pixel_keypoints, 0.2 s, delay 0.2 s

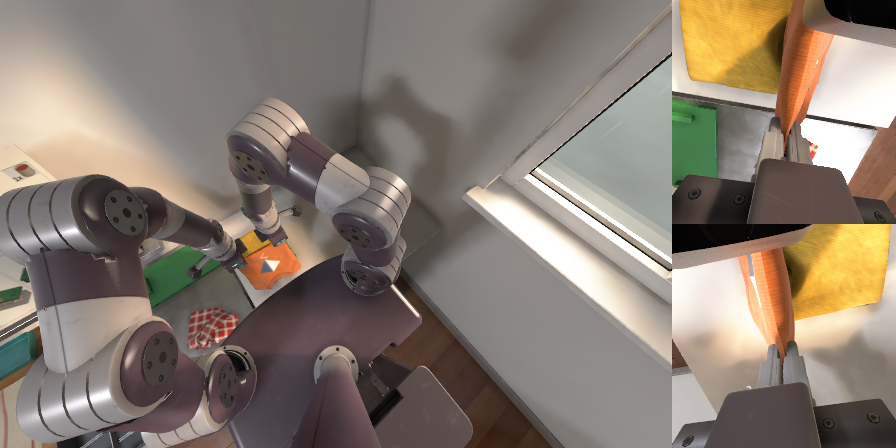R -189 56 747, 1 45 89, -60 -71 36, 6. L -299 125 711, 0 45 89, 61 71 -36, 8. Base. Camera 893, 0 -45 -90

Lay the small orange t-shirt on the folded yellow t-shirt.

R430494541442522536439516532 L388530544405555539404548534 B500500500
